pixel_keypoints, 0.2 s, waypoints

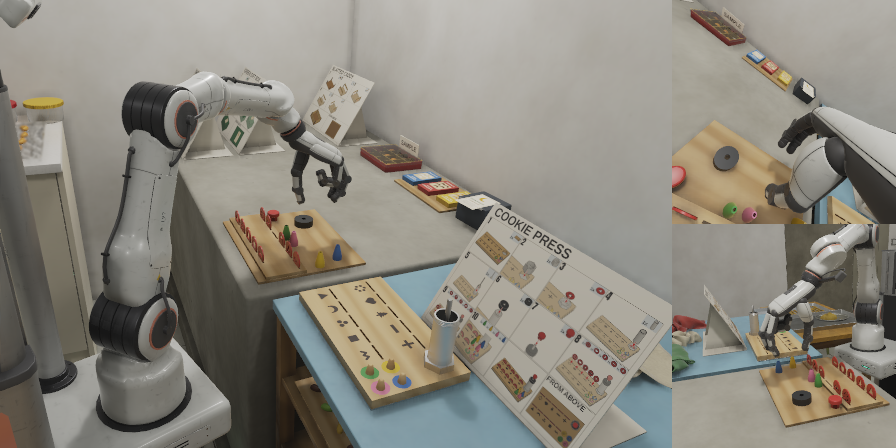R -50 -77 1441, -6 91 42, 92 -12 38, 70, tips 21 21 177, 33 112 178, 9 112 178, -14 57 94, -30 55 85. Base. Camera 1520, 6 -90 -44

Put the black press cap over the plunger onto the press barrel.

R477402533458466531490459535t500499500i500499500m500500500r500501500l500500500 B500500500
